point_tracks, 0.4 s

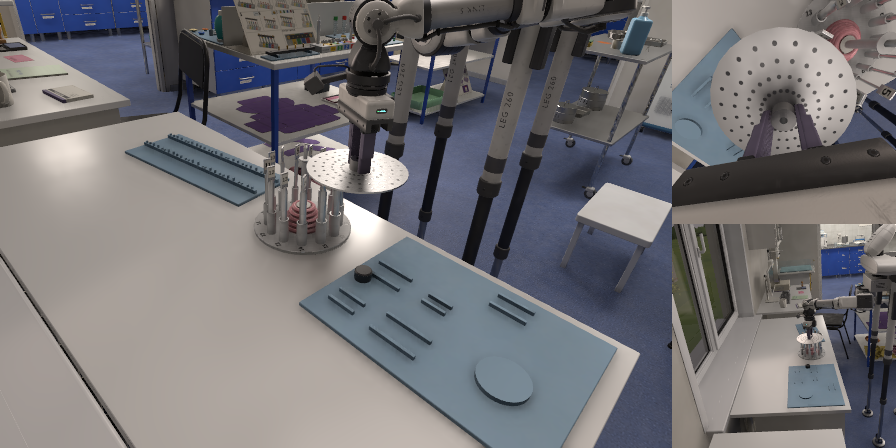R 40 -106 772, -6 85 52, -39 -51 77, 28. Base. Camera 529, 7 -84 -53
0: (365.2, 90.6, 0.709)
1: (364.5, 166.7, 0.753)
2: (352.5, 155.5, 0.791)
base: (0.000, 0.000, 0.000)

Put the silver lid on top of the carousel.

0: (357.6, 83.6, 0.718)
1: (353.6, 156.0, 0.773)
2: (348.9, 151.4, 0.789)
